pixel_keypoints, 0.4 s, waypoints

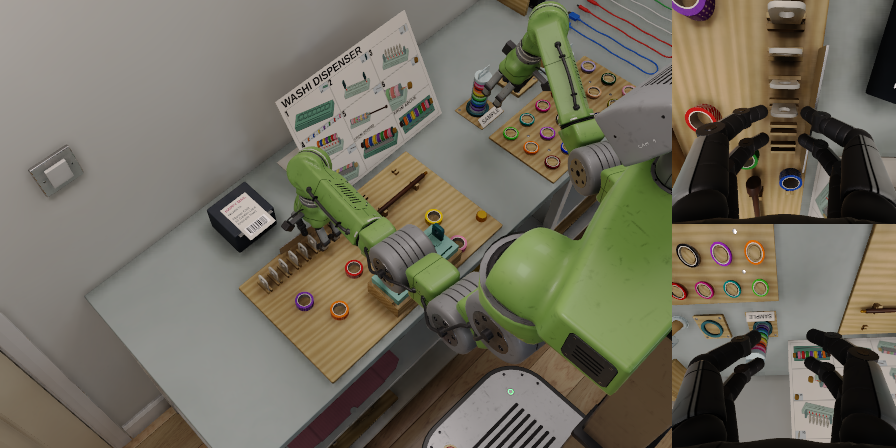R 392 -314 1664, -14 35 93, -73 59 -34, 50, tips 18 -33 147, 18 33 147, -18 33 147, -18 -33 147. L -43 23 1657, 4 54 84, -68 -60 42, 36, tips 18 26 146, 18 -26 147, -18 -26 147, -18 26 147. Base. Camera 1462, -5 -53 -84

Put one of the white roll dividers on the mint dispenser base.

R684256500675287501654312499t500500500i500500500m500501500r500499500 L477471502476506500487522504t500492499i500511498m500510498r500490498 B500500500
